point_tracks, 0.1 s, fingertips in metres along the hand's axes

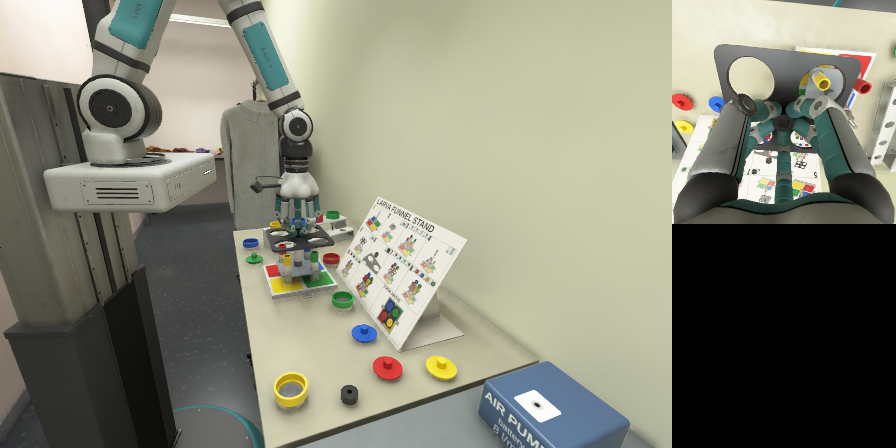R -96 15 787, -2 95 32, 49 -27 83, 20, tips 0 -18 145, 17 -6 144, 10 15 144, -11 15 145, -18 -5 144. Base. Camera 473, 2 -95 -32
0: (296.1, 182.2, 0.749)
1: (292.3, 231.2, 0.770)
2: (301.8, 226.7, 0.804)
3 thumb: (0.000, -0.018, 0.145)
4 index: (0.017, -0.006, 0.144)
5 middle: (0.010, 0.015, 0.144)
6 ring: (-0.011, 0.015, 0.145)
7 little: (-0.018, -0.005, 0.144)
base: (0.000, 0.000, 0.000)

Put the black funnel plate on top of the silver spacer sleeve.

0: (295.9, 171.8, 0.788)
1: (293.9, 217.9, 0.816)
2: (299.5, 215.5, 0.837)
3 thumb: (0.000, -0.007, 0.139)
4 index: (0.001, -0.001, 0.136)
5 middle: (0.002, 0.003, 0.136)
6 ring: (-0.001, 0.001, 0.136)
7 little: (-0.003, -0.001, 0.135)
